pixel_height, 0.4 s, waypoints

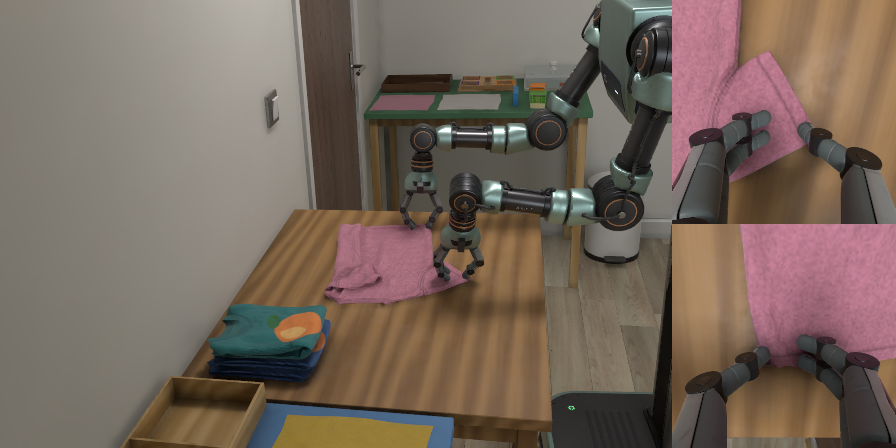R 173 842 1929, -6 99 -13, -99 -5 10, 27, tips 0 -23 145, 12 21 146, -12 22 146. L 227 841 1623, -5 96 28, 99 7 -9, 27, tips 0 23 145, 12 -21 147, -12 -22 147. Base. Camera 861, -3 39 92, 100 7 0

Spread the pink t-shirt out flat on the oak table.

R417223016500500500488t500506500i500494500m500494500 L453273016500500500487t500494500i500508500m500508500 B500500500
